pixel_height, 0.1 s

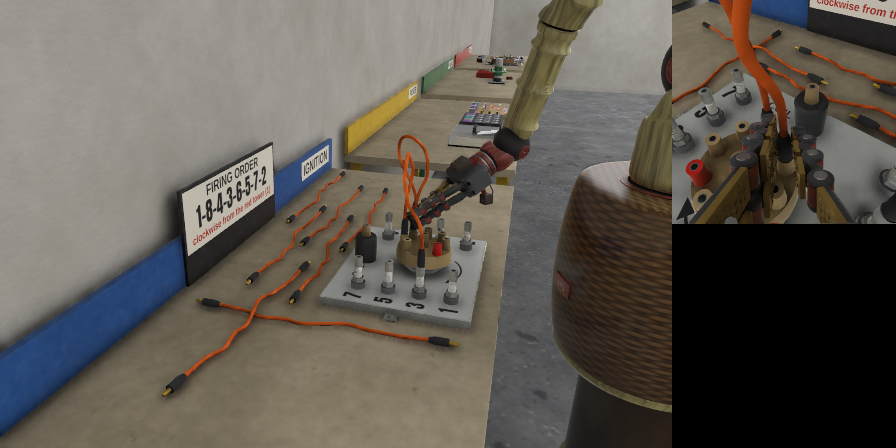R 185 445 1172, -79 52 -32, -37 1 93, 14. Base. Camera 572, 0 37 93, 100 -1 0

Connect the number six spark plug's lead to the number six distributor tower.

R416213128500500500513 B500500500
